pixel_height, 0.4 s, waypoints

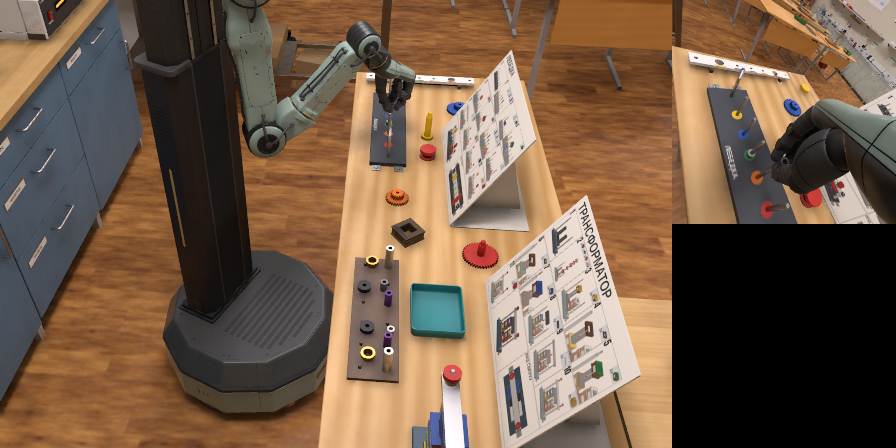R 166 941 1567, 0 100 0, 80 0 60, 4, tips 20 45 148, 31 64 149, 8 70 150, -14 52 67. Base. Camera 1053, 1 66 75, 100 -2 0

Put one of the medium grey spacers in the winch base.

R388105104499500496496t500511496i499497499m499491496r500500500
